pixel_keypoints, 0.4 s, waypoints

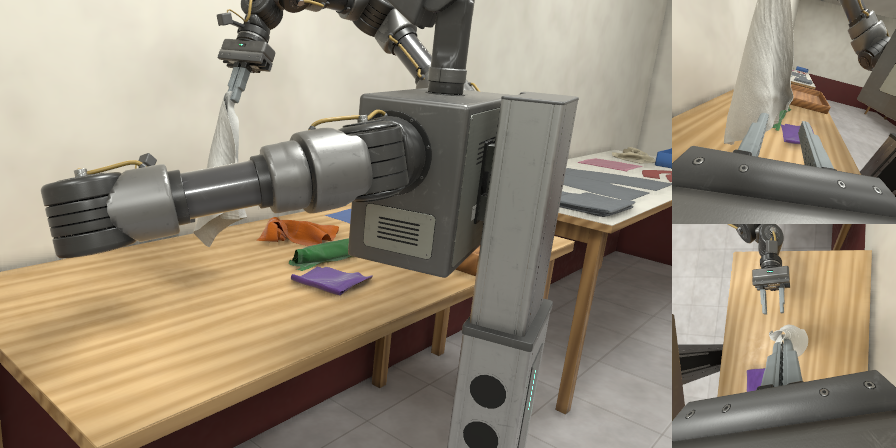R -218 -271 1308, -28 95 -15, -89 -19 42, 2. L -263 -47 1243, 59 -12 80, 80 23 -56, 43. Base. Camera 1346, 7 -96 -28

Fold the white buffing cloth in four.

R414232500400309501394308499 L321473500380469500359459500 B500500500
